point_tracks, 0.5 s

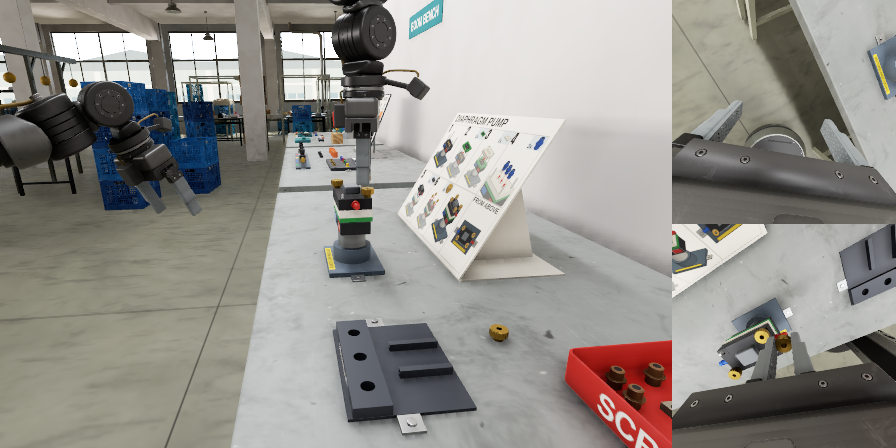R 45 -79 648, 2 96 29, -14 29 -95, 20. L -307 -33 758, 34 78 52, 80 5 -59, 110. Base. Camera 298, -2 -96 -29
0: (362.7, 97.6, 0.612)
1: (363.5, 172.5, 0.667)
2: (361.7, 176.9, 0.629)
10: (136.8, 150.8, 0.695)
11: (194.7, 206.7, 0.720)
12: (156.2, 205.1, 0.797)
base: (0.000, 0.000, 0.000)

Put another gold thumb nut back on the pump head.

0: (340.3, 108.9, 0.645)
1: (338.2, 180.8, 0.688)
2: (343.8, 182.7, 0.671)
10: (136.8, 150.8, 0.696)
11: (194.7, 206.7, 0.720)
12: (156.2, 205.2, 0.797)
